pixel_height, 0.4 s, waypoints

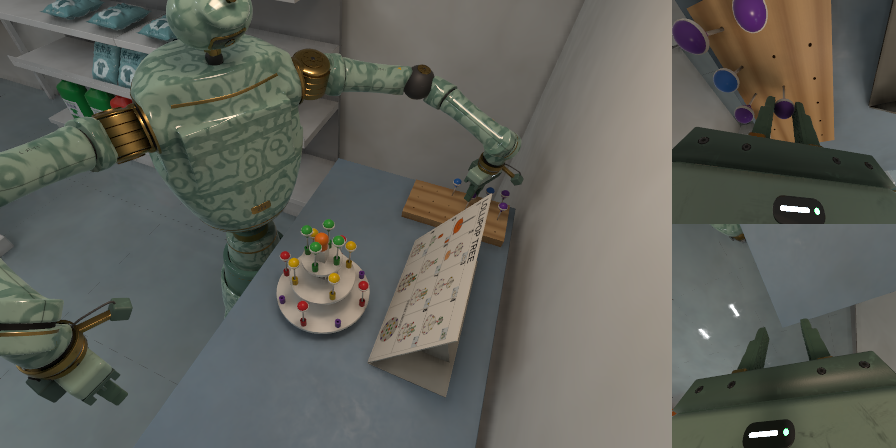R -348 589 191, 1 100 1, 86 -1 -51, 45. L 431 790 833, -8 99 9, -80 -1 -60, 26. Base. Camera 892, 1 74 67, 100 -1 0

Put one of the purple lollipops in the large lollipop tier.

R105385304 L473181169500501500497 B500500500
